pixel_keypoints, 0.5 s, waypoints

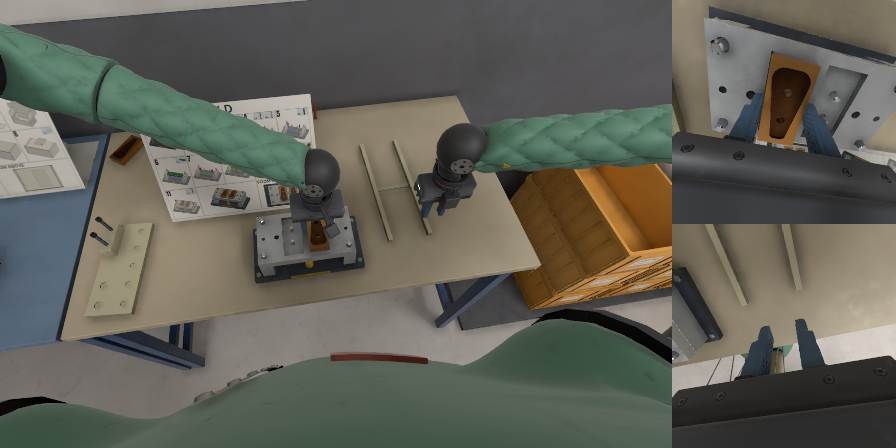R 225 -31 768, 0 49 87, 99 -13 7, 28. L -46 8 788, -5 49 87, -99 11 -11, 46. Base. Head -9 60. Camera 1653, 0 -50 -87

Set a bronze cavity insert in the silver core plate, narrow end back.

R610432500 L480462503470506504493502501 B500500500 E500500
